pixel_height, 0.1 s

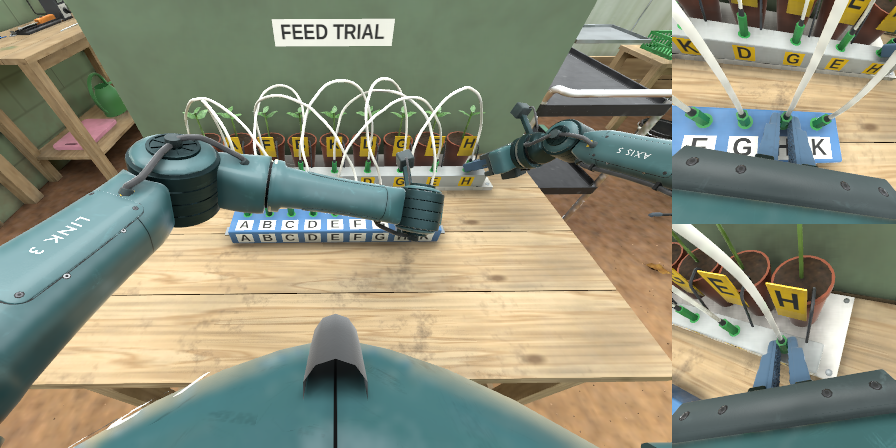R 333 409 561, -36 70 62, 86 0 50, 12. L 140 420 419, 12 70 70, 99 -1 -17, 11. Base. Head 0 48. Camera 480, 0 74 67, 100 0 0

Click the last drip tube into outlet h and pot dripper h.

R471163074501500500489 L401207066501500500489 B500500500 E500499
